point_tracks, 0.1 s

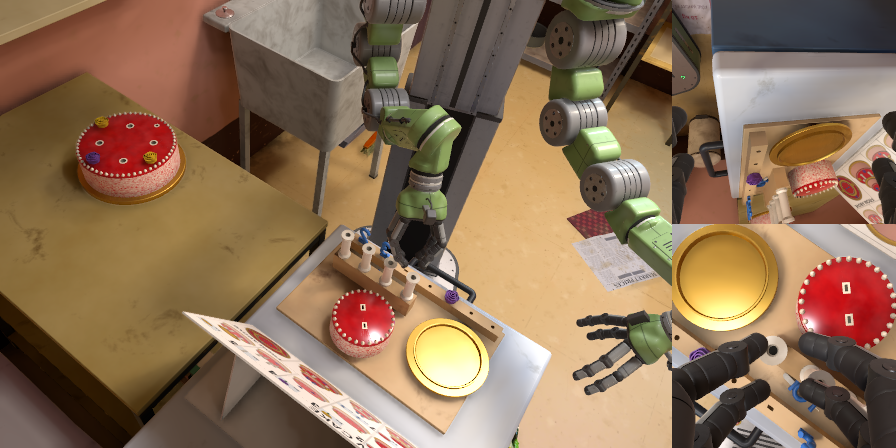R 150 65 1025, -9 90 42, -99 -6 -8, 20, tips 19 -18 147, 18 18 147, -18 18 146, -18 -18 147. L 480 248 996, -66 43 62, -40 49 -77, 126, tips 19 74 146, 18 -74 146, -18 -74 146, -18 74 146. Base. Camera 990, 10 -63 -77
0: (421.0, 200.0, 0.975)
1: (421.3, 256.8, 1.027)
2: (401.4, 255.6, 1.024)
3: (0.019, -0.018, 0.147)
4: (0.018, 0.018, 0.147)
5: (-0.018, 0.018, 0.146)
6: (-0.018, -0.018, 0.147)
10: (650.6, 333.9, 0.922)
11: (584.8, 380.5, 0.939)
12: (587.1, 328.3, 1.052)
13: (0.019, 0.074, 0.146)
14: (0.018, -0.074, 0.146)
15: (-0.018, -0.074, 0.146)
16: (-0.018, 0.074, 0.146)
base: (0.000, 0.000, 0.000)

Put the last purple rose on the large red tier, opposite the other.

0: (446.4, 208.2, 0.981)
1: (447.2, 262.0, 1.040)
2: (428.0, 262.6, 1.034)
5: (-0.018, 0.018, 0.147)
6: (-0.018, -0.019, 0.146)
10: (650.6, 333.8, 0.922)
11: (584.7, 380.4, 0.939)
12: (587.0, 328.3, 1.052)
13: (0.019, 0.075, 0.146)
